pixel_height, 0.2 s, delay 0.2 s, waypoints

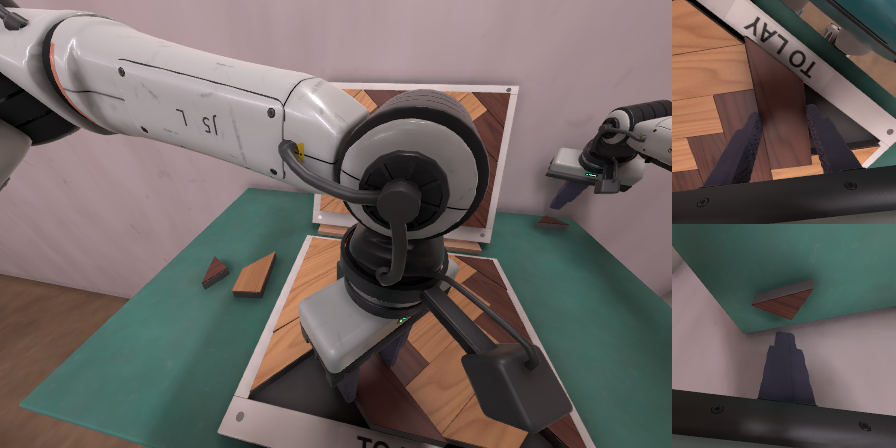R 583 312 503, 33 85 41, -79 1 61, 0. L 38 303 110, 0 100 0, -83 0 -56, 53. Base. Camera 374, 0 60 80, 100 0 0

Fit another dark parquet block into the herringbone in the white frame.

R557202063501500500500 L367368070500501500490 B500500500
